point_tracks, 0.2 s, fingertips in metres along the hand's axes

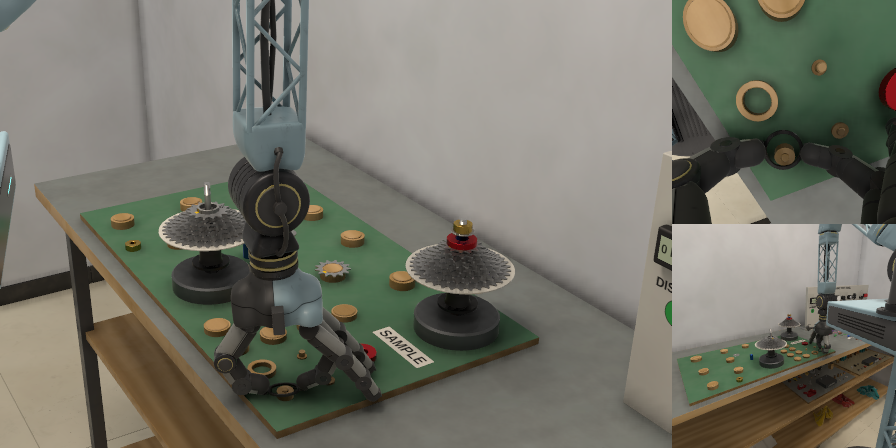R -68 213 1253, 4 90 43, 99 -8 7, 34, tips 0 -30 158, 30 112 167, 0 27 160, -30 112 166. Camera 740, 1 -91 -42
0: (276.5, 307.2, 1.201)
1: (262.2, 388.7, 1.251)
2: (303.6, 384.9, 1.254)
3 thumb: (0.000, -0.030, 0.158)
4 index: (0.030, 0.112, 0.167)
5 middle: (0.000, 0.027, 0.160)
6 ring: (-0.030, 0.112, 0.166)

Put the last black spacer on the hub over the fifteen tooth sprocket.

0: (276.5, 307.3, 1.201)
1: (267.9, 388.3, 1.251)
2: (297.9, 385.6, 1.254)
3 thumb: (0.000, -0.028, 0.156)
4 index: (0.030, 0.105, 0.171)
5 middle: (0.000, 0.023, 0.158)
6 ring: (-0.030, 0.104, 0.171)
